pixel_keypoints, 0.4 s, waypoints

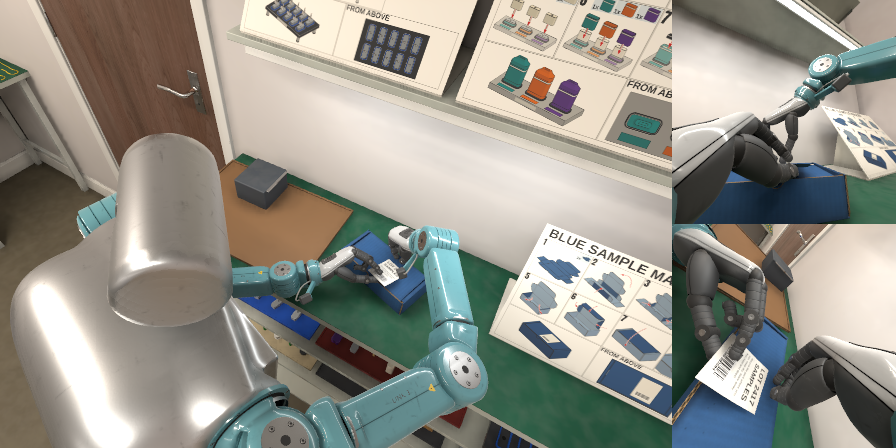R 166 85 1050, 9 58 81, -45 -70 55, 3, tips 15 38 124, 21 56 125, 4 57 125. L 97 124 1005, 89 42 18, -44 90 8, 0, tips 15 -36 125, 16 -57 126, 6 -44 69. Base. Camera 1741, 3 -66 -75

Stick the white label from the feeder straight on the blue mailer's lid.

R584520449583568450577554456t500499501i500501501m500500500 L495540495536577495542562494t501492498i501510498m500500503 B500500500
